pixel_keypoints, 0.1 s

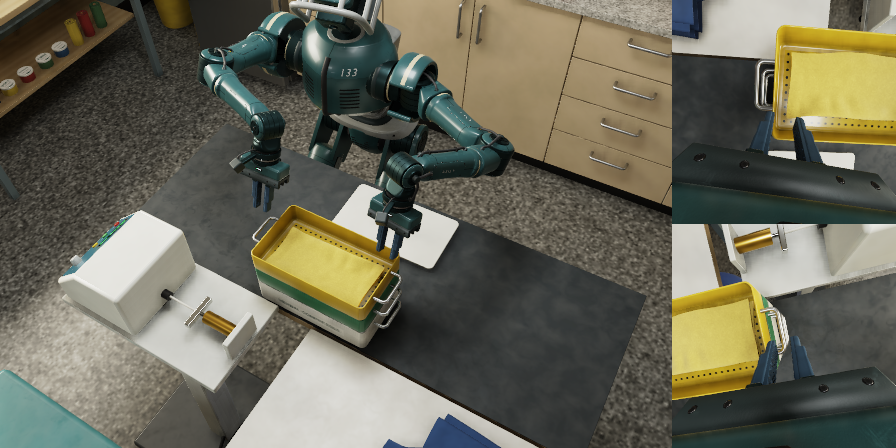R -178 -48 1589, -12 83 55, -85 -37 37, 19. L 116 57 1484, -12 81 58, -75 -46 48, 27. Base. Camera 1420, -6 -63 -77

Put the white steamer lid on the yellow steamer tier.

R428402500 L560460517542512523560535515 B500500500
